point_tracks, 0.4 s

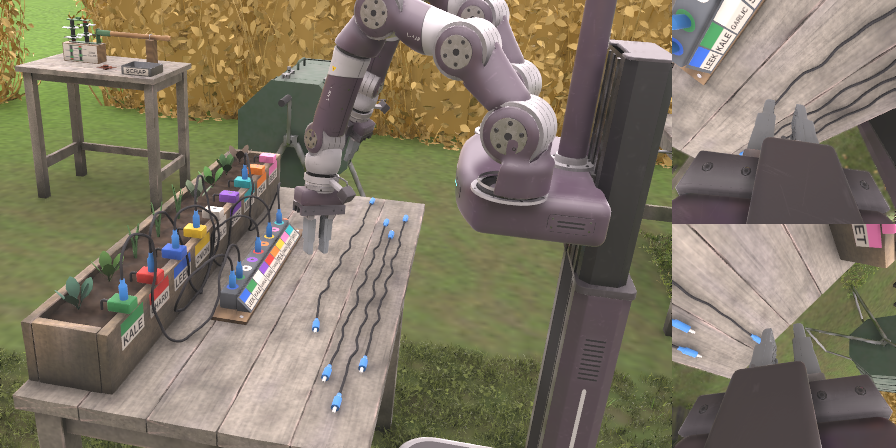R 23 -192 1836, -25 69 68, -70 -61 36, 23. L -41 46 1406, -9 96 28, 90 -4 42, 23. Base. Camera 716, 5 -92 -39
0: (355.9, 115.1, 1.755)
1: (349.4, 155.7, 1.828)
2: (337.9, 146.4, 1.844)
10: (319.6, 188.5, 1.373)
11: (324.4, 245.0, 1.415)
12: (305.1, 246.2, 1.397)
base: (0.000, 0.000, 0.000)

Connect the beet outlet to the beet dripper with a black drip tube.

0: (363.8, 130.8, 1.788)
1: (365.8, 166.0, 1.876)
2: (352.4, 159.0, 1.889)
10: (317.7, 206.1, 1.354)
11: (326.9, 266.9, 1.364)
12: (305.7, 267.0, 1.352)
